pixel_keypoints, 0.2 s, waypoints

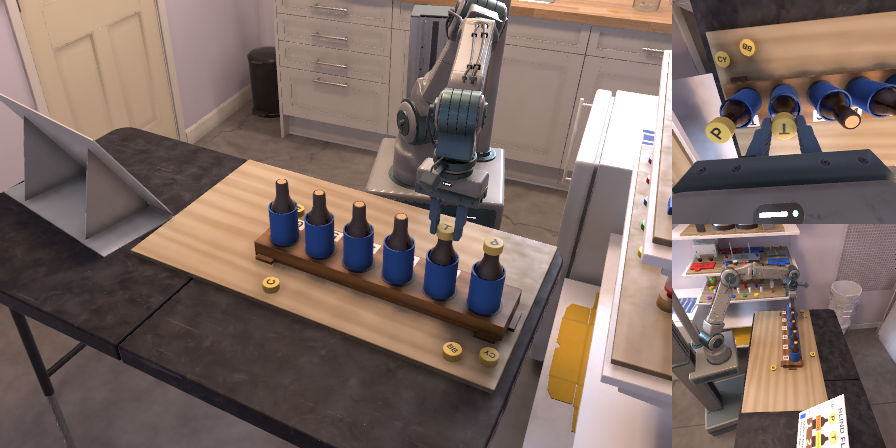R 194 10 1130, 0 82 58, -87 -28 40, 32. Base. Camera 851, -1 -81 -58

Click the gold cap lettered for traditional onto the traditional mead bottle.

R615418500620512502598503498
